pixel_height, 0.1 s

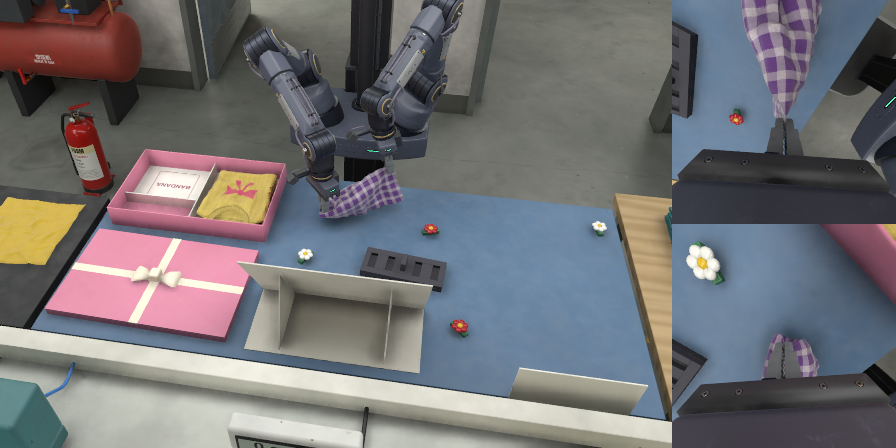R -30 1147 1285, 4 100 4, -52 -1 85, 2. L 159 1064 1360, 22 98 2, -13 1 99, 2. Base. Camera 1213, 0 69 73, 100 0 0

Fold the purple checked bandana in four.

R320199083499509502498 L390165154500500503498 B500500500
